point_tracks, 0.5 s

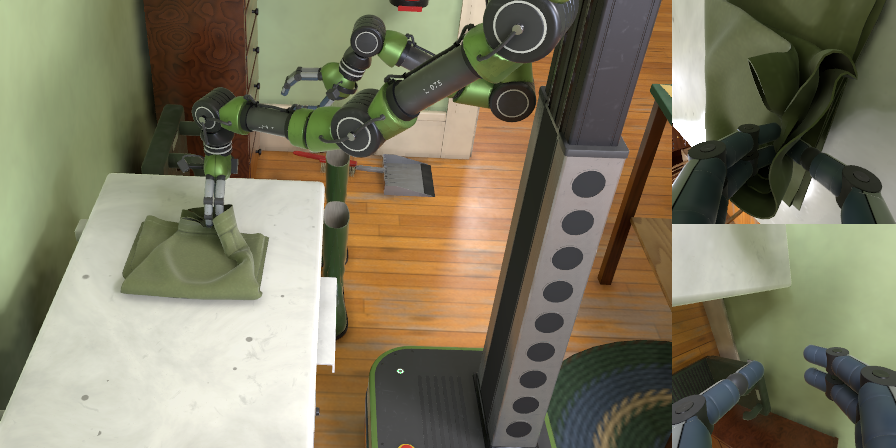R -99 -291 1833, -90 30 33, -44 -74 -52, 35, tips 0 -27 145, 12 26 146, -12 25 146. L -256 -8 1681, -4 100 -3, -2 3 100, 2, tips 0 8 143, 12 -11 146, -12 -11 146. Base. Camera 1929, 4 -79 -61
0: (338.7, 78.8, 1.794)
1: (297.8, 107.1, 1.848)
2: (286.7, 87.6, 1.819)
3: (0.000, -0.027, 0.145)
4: (0.012, 0.026, 0.146)
5: (-0.012, 0.025, 0.146)
10: (217.1, 163.0, 1.684)
11: (215.4, 219.5, 1.692)
12: (214.0, 219.1, 1.670)
13: (0.000, 0.008, 0.143)
14: (0.012, -0.011, 0.146)
15: (-0.012, -0.011, 0.146)
base: (0.000, 0.000, 0.000)

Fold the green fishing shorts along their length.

0: (338.6, 78.8, 1.794)
1: (297.7, 107.1, 1.848)
2: (286.6, 87.6, 1.819)
4: (0.012, 0.027, 0.146)
10: (217.5, 163.6, 1.687)
11: (215.7, 219.9, 1.694)
12: (214.4, 219.7, 1.674)
13: (0.000, 0.012, 0.142)
14: (0.012, -0.012, 0.145)
15: (-0.012, -0.012, 0.145)
